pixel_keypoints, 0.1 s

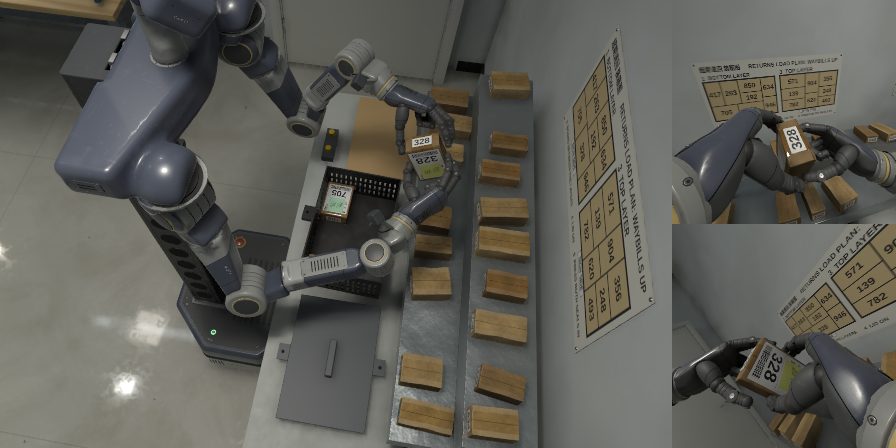R 201 -131 1145, 7 -87 48, 92 -12 -36, 70, tips 15 7 124, 24 92 126, 7 92 126, -10 42 56, -22 41 51. L 192 -171 1135, 25 91 33, -92 12 38, 87, tips 15 4 124, 24 -98 125, 7 -98 126, -10 -42 58, -21 -40 53. Base. Camera 1312, 0 -47 -88

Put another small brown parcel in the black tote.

R591480500573413498607405502t501511499i500496500m500495500r500500500l500500500 L576299500562387501613374499t500501500i500499500m500499500r500501503l500500503 B500500500
